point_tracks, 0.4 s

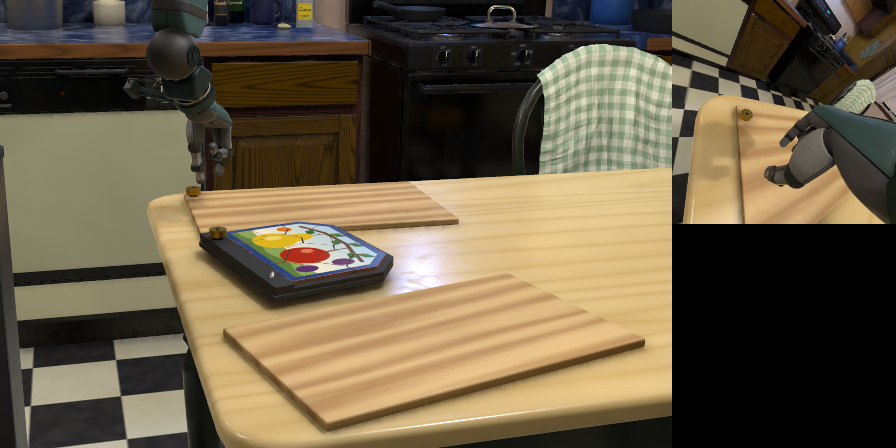R -208 -87 1537, -3 95 32, 46 -27 85, 22, tips 15 21 124, 15 73 125, 7 43 75. Base. Camera 1198, 2 -96 -29
0: (208.5, 98.5, 1.499)
1: (201.7, 173.2, 1.520)
2: (216.4, 167.6, 1.555)
3: (0.015, 0.021, 0.124)
4: (0.015, 0.073, 0.125)
5: (0.007, 0.043, 0.075)
base: (0.000, 0.000, 0.000)

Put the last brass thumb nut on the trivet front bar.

0: (193.1, 97.1, 1.588)
1: (189.4, 168.1, 1.604)
2: (199.8, 162.8, 1.643)
3: (0.016, 0.021, 0.124)
4: (0.015, 0.072, 0.125)
